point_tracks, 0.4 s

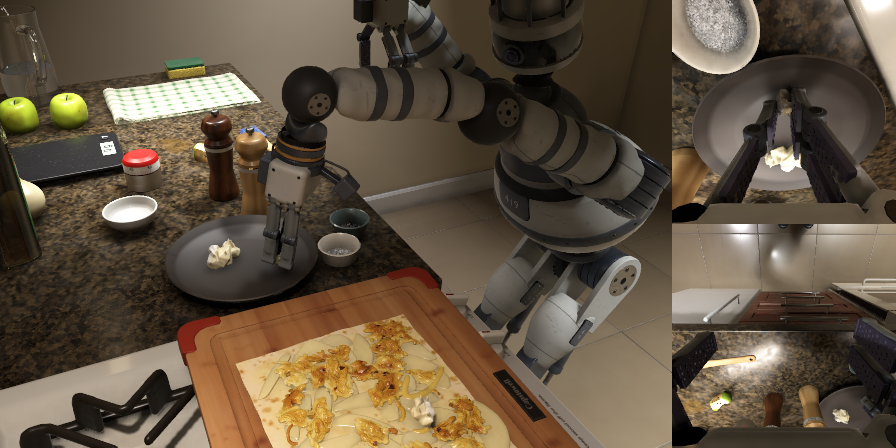R 78 -250 1078, 1 85 52, 40 48 -78, 120. L -76 37 885, -19 85 49, -29 43 -85, 13. Camera 529, -1 -85 -52
0: (382.4, 4.4, 1.015)
1: (362.7, 65.3, 1.133)
2: (400.1, 89.5, 1.023)
10: (294.5, 173.7, 0.826)
11: (276.6, 254.9, 0.871)
12: (285.1, 244.0, 0.899)

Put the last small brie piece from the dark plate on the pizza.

0: (382.4, 4.4, 1.015)
1: (362.6, 65.4, 1.133)
2: (400.0, 89.6, 1.023)
10: (296.9, 159.0, 0.816)
11: (275.6, 241.8, 0.859)
12: (284.2, 231.6, 0.887)
